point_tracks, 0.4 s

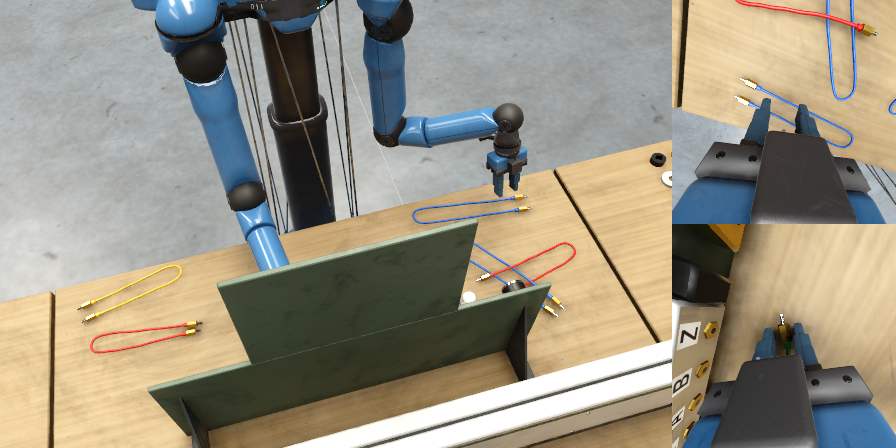R -149 355 1537, -21 75 63, -71 -56 43, 29. L 464 -98 1671, 16 74 65, -91 36 -19, 37. Base. Camera 1473, -6 -57 -82
0: (282.8, 334.2, 1.462)
1: (282.1, 371.0, 1.527)
2: (269.1, 358.1, 1.548)
10: (506.0, 151.1, 1.593)
11: (495.9, 190.7, 1.666)
12: (514.0, 183.3, 1.677)
base: (0.000, 0.000, 0.000)

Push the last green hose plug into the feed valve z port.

0: (282.8, 334.8, 1.465)
1: (282.1, 371.5, 1.530)
2: (269.2, 358.7, 1.551)
10: (506.0, 151.0, 1.593)
11: (495.9, 190.7, 1.666)
12: (514.0, 183.2, 1.677)
